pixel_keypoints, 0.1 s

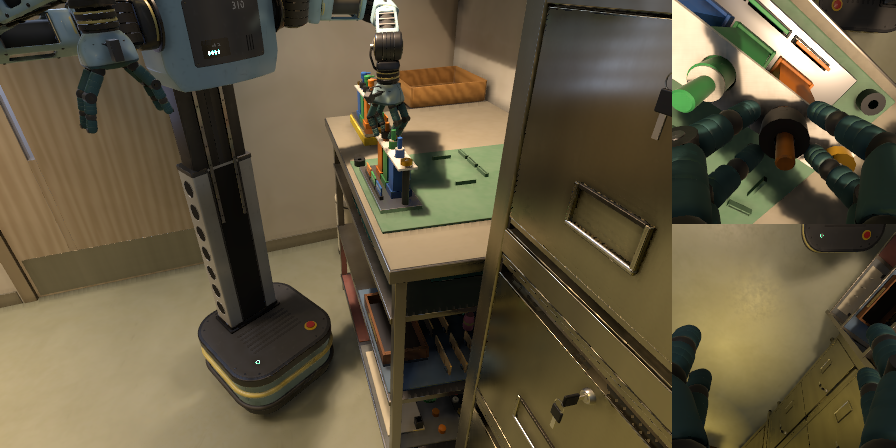R -367 -194 729, 6 85 52, 73 -39 56, 112, tips 19 -66 131, 19 66 131, -19 66 131, -19 -66 131. L 144 -257 1151, 6 85 53, -73 -33 61, 32, tips 18 24 131, 19 -24 131, -19 -23 131, -19 24 131. Base. Camera 1402, -6 -85 -52

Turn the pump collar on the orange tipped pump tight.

R268224500253348500328321500 L550295501542361490558360512t500500500i500500500m500500500r500500500 B500500500
